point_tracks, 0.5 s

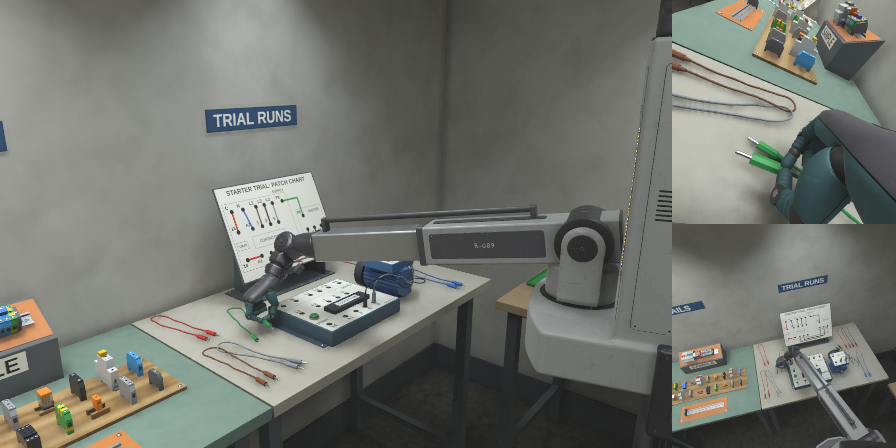R -202 276 1464, 10 99 10, -87 13 -48, 0, tips 17 40 103, 20 52 103, 6 33 76, -8 29 69, -17 31 61. Base. Camera 667, -1 -97 -26
0: (256.4, 280.8, 1.452)
1: (264.7, 322.9, 1.469)
2: (257.9, 324.5, 1.459)
3: (0.017, 0.040, 0.103)
4: (0.020, 0.052, 0.103)
5: (0.006, 0.033, 0.076)
6: (-0.008, 0.029, 0.069)
7: (-0.017, 0.031, 0.061)
base: (0.000, 0.000, 0.000)

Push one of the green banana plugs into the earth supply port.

0: (261.4, 247.3, 1.477)
1: (271.0, 286.0, 1.517)
2: (264.0, 287.4, 1.512)
3: (0.018, 0.043, 0.102)
4: (0.021, 0.048, 0.100)
6: (-0.008, 0.029, 0.067)
7: (-0.016, 0.031, 0.063)
